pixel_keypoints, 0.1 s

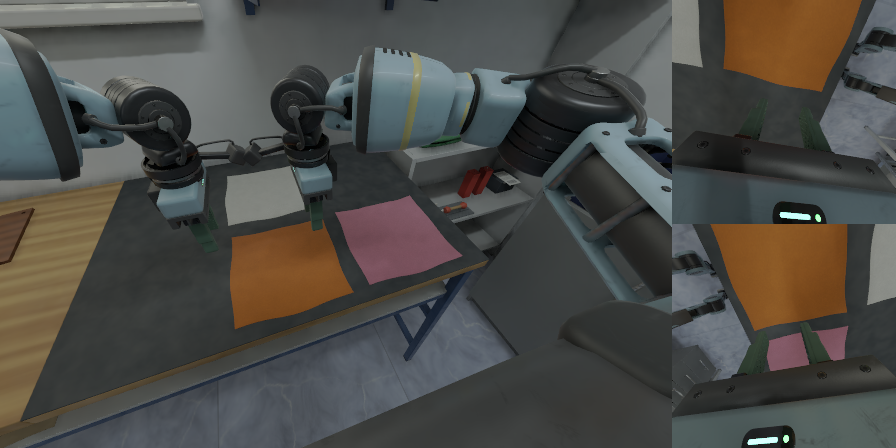R -44 -19 473, 0 71 70, -32 -67 68, 45. L -222 18 432, -1 71 71, 31 67 -67, 45. Base. Head -18 45. Camera 483, 0 -71 -71

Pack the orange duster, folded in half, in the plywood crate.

R473411534482506529473474527 L351439536378539531379502528 B500500500
